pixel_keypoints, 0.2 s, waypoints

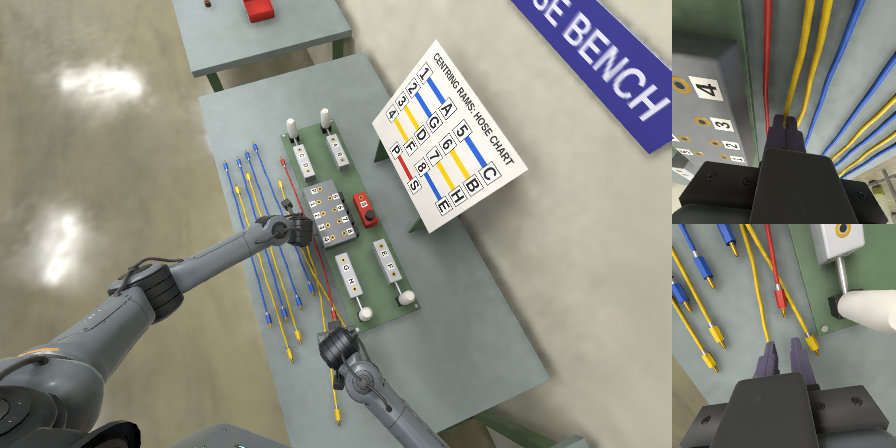R 1 312 828, -3 23 97, 98 -19 7, 20. L -111 25 977, -8 3 100, -96 28 -8, 5. Base. Camera 954, 0 -36 -93

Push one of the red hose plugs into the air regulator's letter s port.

R499646522491643519504639519 L465511509463512508467510507 B500500500
